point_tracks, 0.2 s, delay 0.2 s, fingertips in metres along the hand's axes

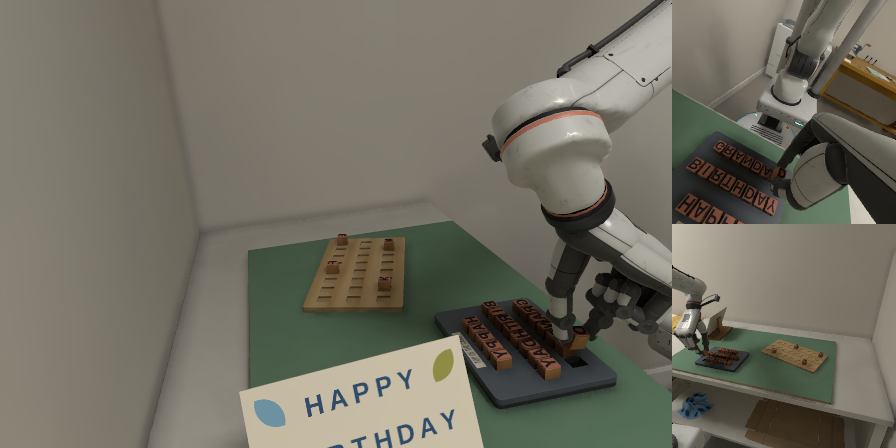R 305 129 606, -5 87 49, 98 -4 18, 7, tips 20 44 177, 22 82 179, 10 64 89, -15 60 80, -31 59 73. Base. Camera 431, -9 -94 -34
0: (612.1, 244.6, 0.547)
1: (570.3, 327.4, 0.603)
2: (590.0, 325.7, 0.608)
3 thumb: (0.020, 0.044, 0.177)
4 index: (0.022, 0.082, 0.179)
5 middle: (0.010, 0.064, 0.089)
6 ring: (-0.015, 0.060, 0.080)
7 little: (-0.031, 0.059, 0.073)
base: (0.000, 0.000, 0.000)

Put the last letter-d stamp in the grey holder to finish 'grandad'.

0: (611.5, 255.9, 0.553)
1: (572.9, 336.3, 0.610)
2: (587.3, 335.2, 0.614)
3 thumb: (0.021, 0.053, 0.175)
4 index: (0.023, 0.074, 0.176)
5 middle: (0.009, 0.064, 0.089)
7 little: (-0.030, 0.059, 0.073)
